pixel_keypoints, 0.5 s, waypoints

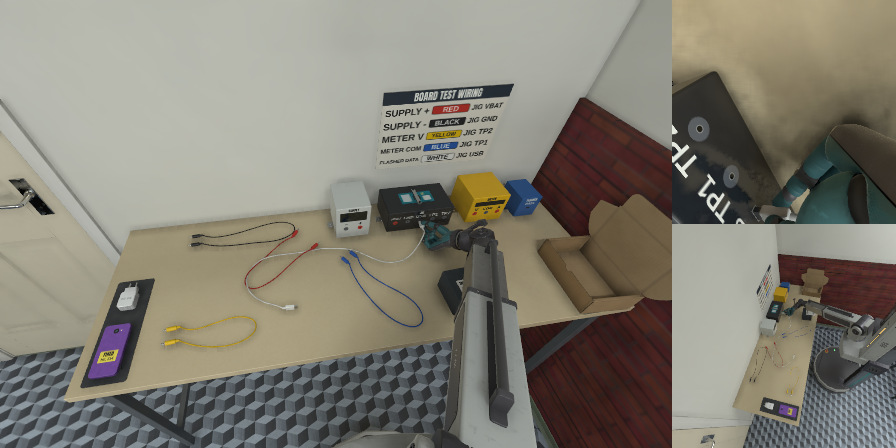R 310 4 1112, -64 -59 49, -5 67 74, 0, tips 15 40 122, 16 59 122, 7 32 71, -8 29 64, -17 31 57. Base. Head 0 46. Camera 849, 0 -69 -72

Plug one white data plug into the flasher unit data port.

R614531504587496502585502502t503514495i502488497m500500500r500500499l501500501 B500500500 E499500
